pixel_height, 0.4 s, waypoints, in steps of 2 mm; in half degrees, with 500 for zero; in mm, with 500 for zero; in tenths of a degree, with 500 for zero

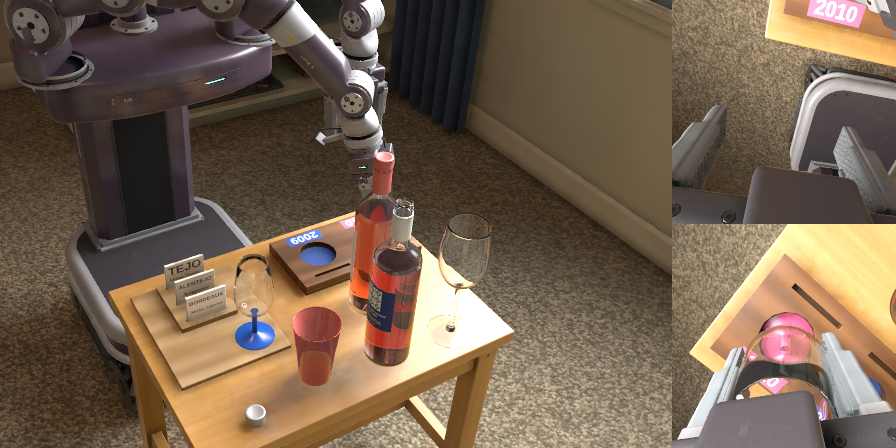R 116 831 1171, 25 97 -4, -13 -1 -99, 63. L 72 758 1325, 0 100 0, -84 0 -54, 94. Base. Camera 1416, 3 60 80, 100 -5 0

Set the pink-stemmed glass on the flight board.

R375202292500500500525 L353124329500500500500 B500500500
